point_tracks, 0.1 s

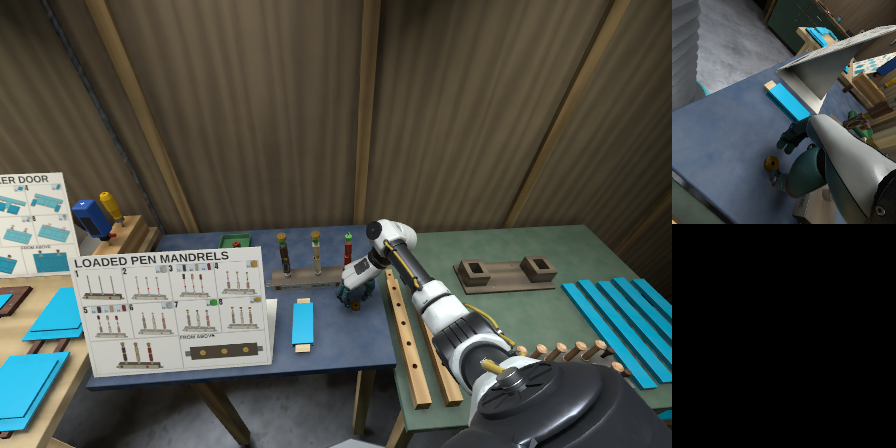R 56 210 840, 0 76 65, -96 17 -21, 32, tips 15 24 124, 23 70 125, 6 71 126, -10 40 66, -22 39 60. Base. Head -33 41. Camera 1557, 0 -75 -66
0: (357.6, 270.4, 0.762)
1: (364.0, 296.5, 0.846)
2: (346.4, 300.7, 0.835)
3: (0.015, 0.024, 0.124)
4: (0.023, 0.070, 0.125)
5: (0.006, 0.071, 0.126)
6: (-0.010, 0.040, 0.066)
7: (-0.022, 0.039, 0.060)
base: (0.000, 0.000, 0.000)
head: (-0.582, 0.722)

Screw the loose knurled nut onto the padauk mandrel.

0: (356.7, 272.9, 0.767)
1: (363.3, 297.7, 0.853)
2: (346.2, 302.9, 0.840)
3: (0.015, 0.023, 0.124)
4: (0.023, 0.070, 0.126)
5: (0.006, 0.070, 0.125)
7: (-0.021, 0.040, 0.059)
